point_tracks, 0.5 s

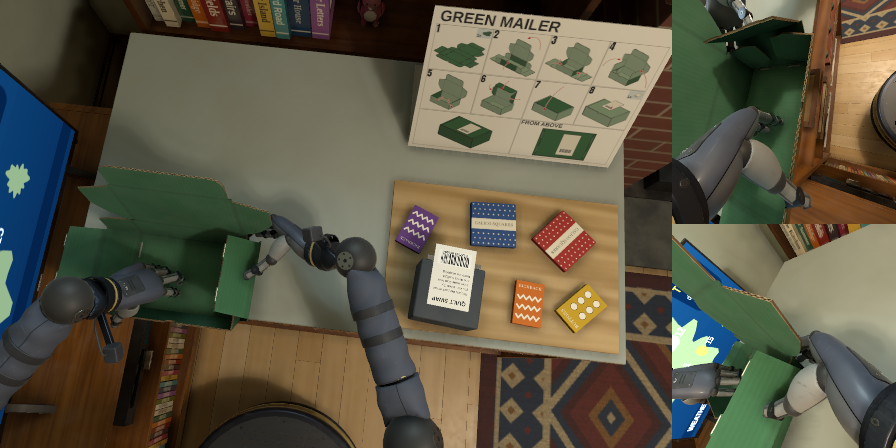R -170 50 991, -87 43 24, -26 -82 51, 84, tips 15 -3 124, 21 96 125, 4 96 125, -13 96 122, -28 97 106. L -359 154 1013, -24 38 89, -80 45 -40, 96, tips 17 18 120, 21 -104 125, 4 -118 122, -12 -107 122, -28 -103 103. Base. Camera 1214, 0 -24 -97
0: (298.9, 222.4, 0.962)
1: (248.9, 273.8, 0.965)
2: (239.5, 226.9, 1.018)
3: (0.015, -0.003, 0.124)
4: (0.021, 0.096, 0.125)
5: (0.004, 0.096, 0.125)
6: (-0.013, 0.096, 0.122)
7: (-0.028, 0.097, 0.106)
10: (141.5, 286.7, 0.906)
11: (117.8, 319.5, 0.990)
12: (175.0, 288.7, 1.036)
13: (0.017, 0.018, 0.120)
14: (0.021, -0.104, 0.125)
15: (0.004, -0.118, 0.122)
16: (-0.012, -0.107, 0.122)
17: (-0.028, -0.103, 0.103)
base: (0.000, 0.000, 0.000)

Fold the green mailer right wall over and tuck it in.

0: (293.4, 226.5, 0.953)
1: (245.4, 279.2, 0.962)
2: (235.5, 232.0, 1.012)
3: (0.015, -0.002, 0.124)
4: (0.021, 0.095, 0.126)
6: (-0.013, 0.097, 0.122)
10: (146.4, 285.7, 0.922)
11: (119.0, 320.3, 0.999)
12: (175.9, 291.3, 1.052)
13: (0.015, 0.018, 0.121)
15: (0.004, -0.121, 0.122)
17: (-0.028, -0.104, 0.102)
